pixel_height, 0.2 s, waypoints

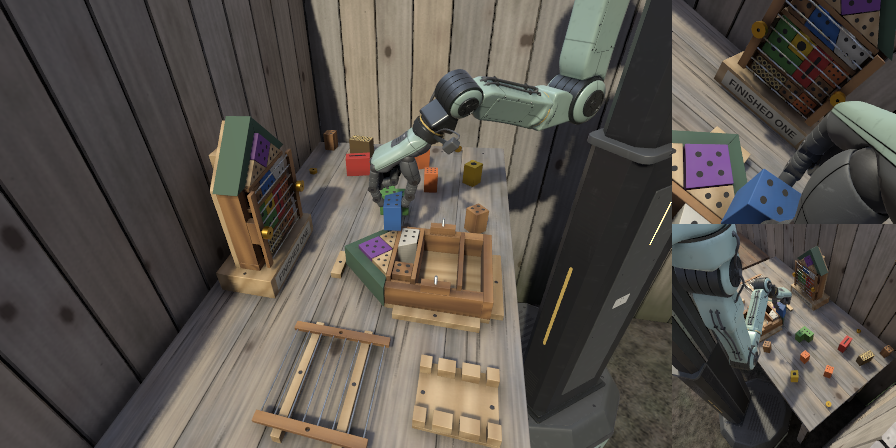R 80 484 728, 0 100 1, -98 0 20, 19, tips 20 29 148, 21 81 150, 8 54 76, -13 51 67. Base. Camera 637, -6 59 80, 99 10 0

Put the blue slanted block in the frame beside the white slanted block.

R399211153499506499484t503526493i504476492m500499501r500499500 B500500500
